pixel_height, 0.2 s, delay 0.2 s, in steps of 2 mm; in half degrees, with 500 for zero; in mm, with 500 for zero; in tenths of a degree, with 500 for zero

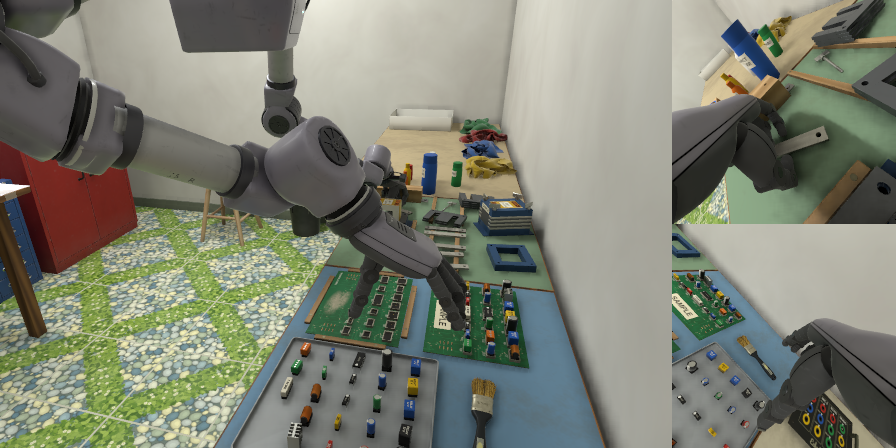R 77 316 461, 0 100 0, 100 0 0, 96, tips 15 -12 123, 26 105 124, 5 106 125, -16 106 122, -40 102 103. L 186 536 1346, 2 100 2, -54 3 -84, 16, tips 16 -25 109, 23 -68 110, 5 -43 74, -11 -40 66, -27 -38 60. Base. Camera 1316, -1 40 92, 100 2 0

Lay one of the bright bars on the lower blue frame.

R402308500t500500500 L395210388500500500494t500495500i499505500m500499499r500500500l500500500 B500500500
